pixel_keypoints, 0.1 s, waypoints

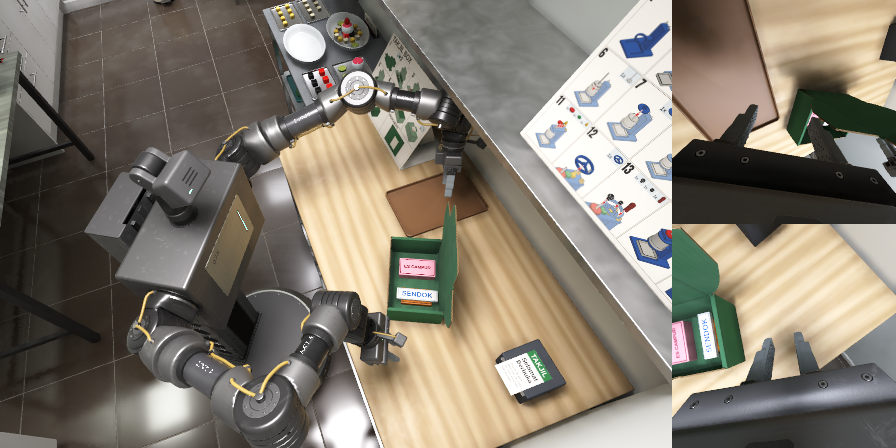R 144 313 1011, 55 50 67, -13 84 -52, 29. L 336 -114 1233, 2 84 54, -15 54 -83, 71. Base. Camera 1183, -9 -53 -84

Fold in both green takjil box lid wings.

R541665494564661505563715484 L615387500 B500500501
